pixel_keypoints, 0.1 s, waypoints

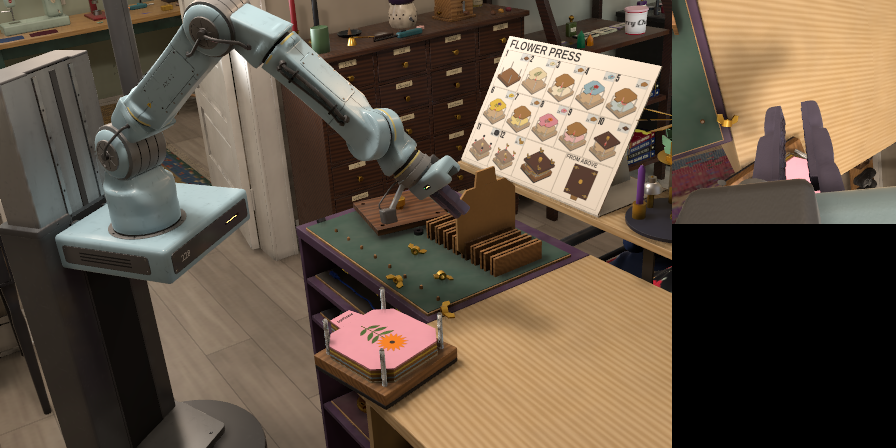R 208 -24 1373, 74 66 11, 36 -26 -90, 13. Base. Camera 788, -10 -90 -42

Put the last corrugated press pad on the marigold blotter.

R610355535637434554649433556 B500500500
